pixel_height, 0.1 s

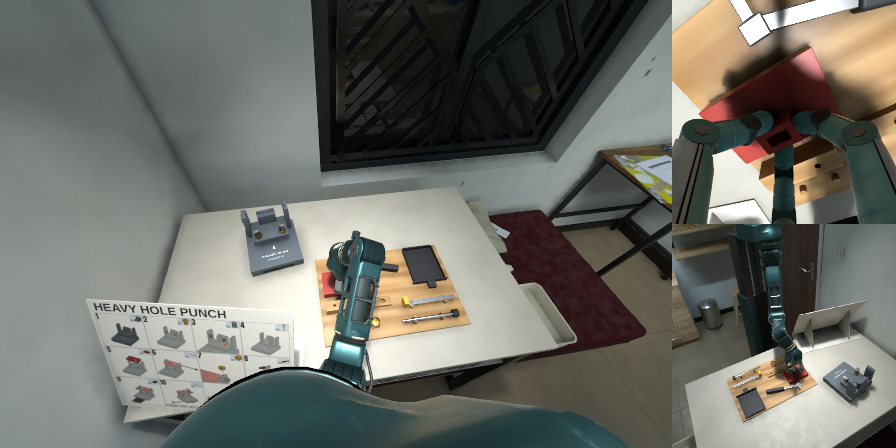R 24 726 381, 0 100 -1, 63 -1 -78, 22, tips 0 -20 152, 16 9 152, -17 10 152. Base. Head -26 50. Camera 775, 0 77 64, 100 0 0

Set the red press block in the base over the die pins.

R343281050500500500485t500523488i475485482m528483480 B500500500
